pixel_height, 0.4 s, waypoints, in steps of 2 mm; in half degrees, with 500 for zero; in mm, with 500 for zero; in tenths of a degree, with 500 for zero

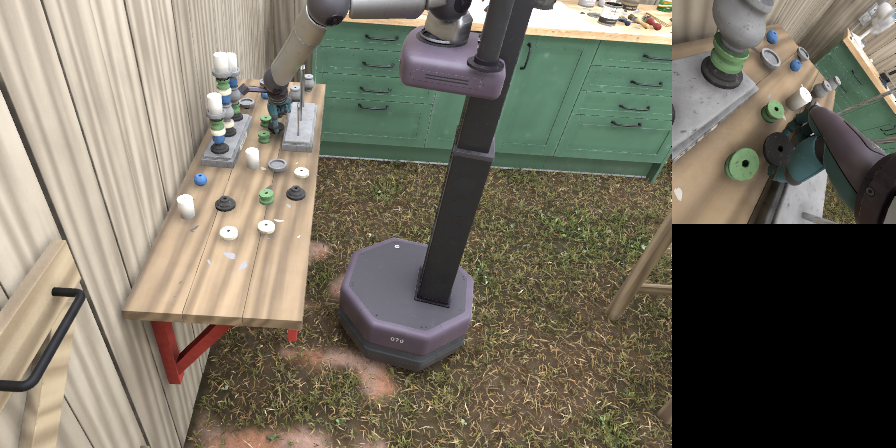R -155 786 1455, 6 100 1, -10 0 99, 34, tips 15 11 124, 15 76 126, 6 45 63, -10 43 56, -22 42 51. Base. Camera 1625, 4 64 77, 100 -6 0

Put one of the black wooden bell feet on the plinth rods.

R273112447503473489485t500513499i501488498m500500500r500500500l500500500
